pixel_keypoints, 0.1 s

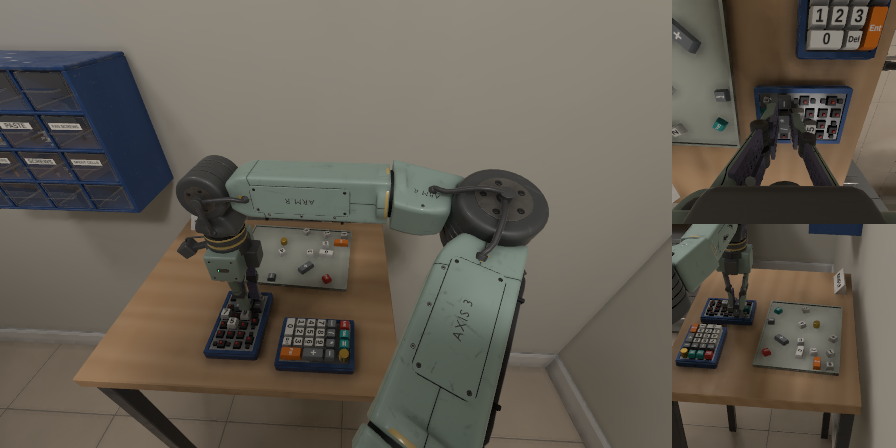R -173 140 552, 0 78 62, -5 62 -78, 15. Base. Camera 511, 0 -78 -62

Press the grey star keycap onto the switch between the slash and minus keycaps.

R397544507412600502408619510 B500500500
